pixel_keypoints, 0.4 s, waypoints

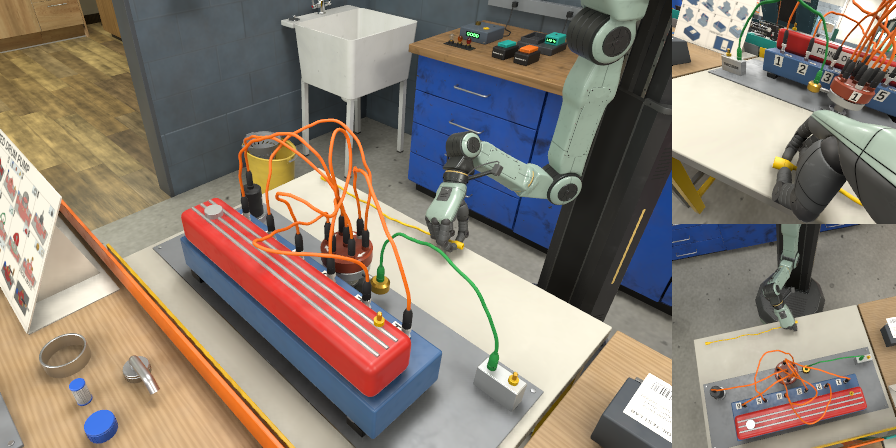R 307 61 1270, 25 90 35, -72 41 -55, 1, tips 21 41 128, 24 70 130, 8 52 81, -13 49 72. Base. Camera 1618, -1 -81 -59

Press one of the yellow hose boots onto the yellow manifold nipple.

R628464428628530438626533440t505524487i506477485m500501496r500501496 B500500500
